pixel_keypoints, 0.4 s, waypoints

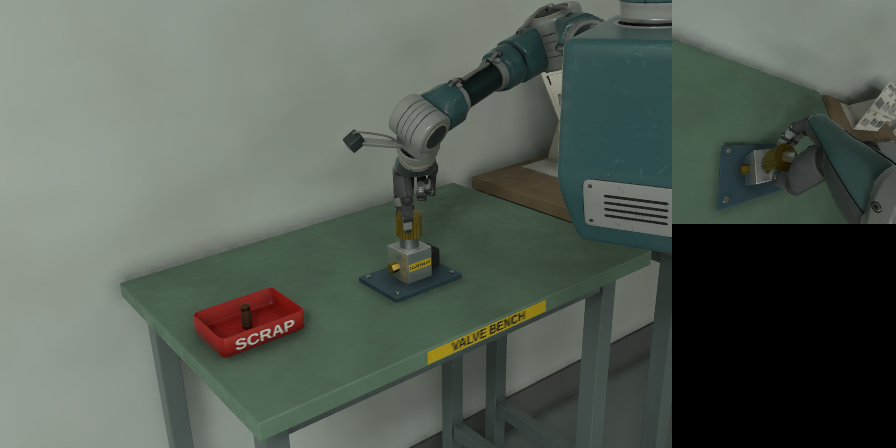R 123 -9 1310, 6 93 37, 0 -37 93, 35, tips 16 22 124, 23 70 125, 6 73 125, -10 43 56, -22 41 51. Base. Camera 604, -6 -93 -37

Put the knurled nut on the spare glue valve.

R566392501565496508573485494t502532489i498483495m500482494r500499500l501499501 B500500500
